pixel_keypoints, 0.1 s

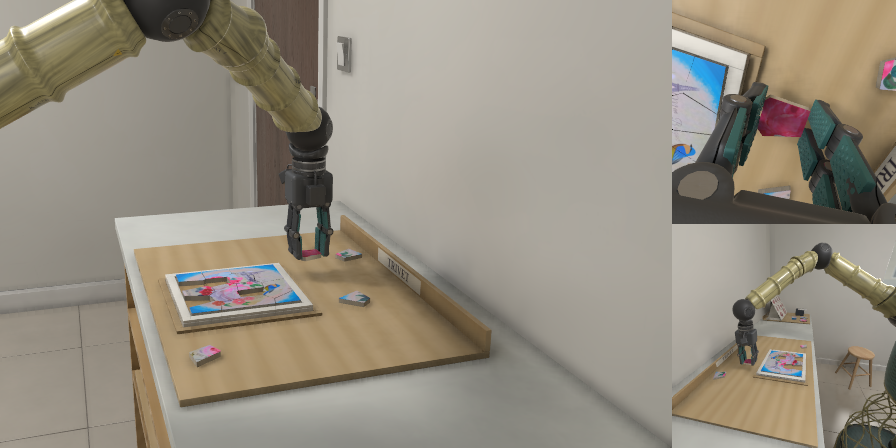R -53 42 1466, -1 96 29, 93 -10 36, 42. Camera 1342, 2 -96 -29

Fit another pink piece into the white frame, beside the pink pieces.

R444443479430537480458532479
